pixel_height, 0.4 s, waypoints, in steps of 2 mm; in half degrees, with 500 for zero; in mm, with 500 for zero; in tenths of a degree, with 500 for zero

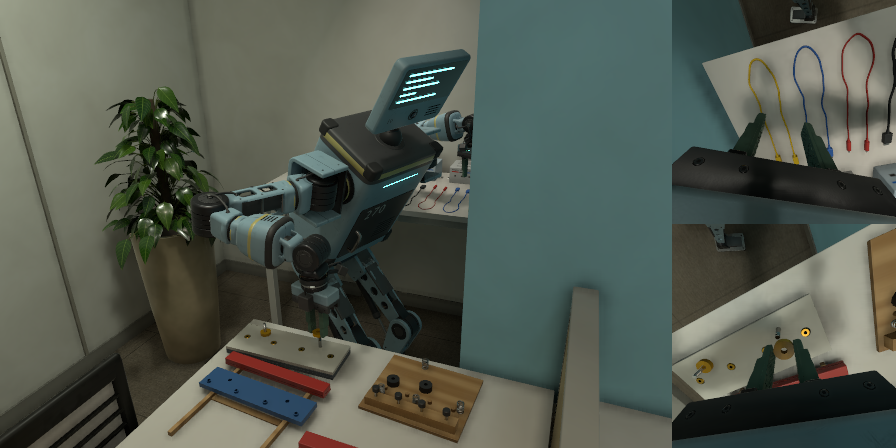R -77 713 1055, 1 100 0, 79 -1 -61, 27. L 503 616 1928, 0 100 1, -61 -1 79, 50. Base. Camera 1547, -2 38 92, 100 5 0

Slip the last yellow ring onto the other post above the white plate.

R315328417500500500488 L470175465 B500500500
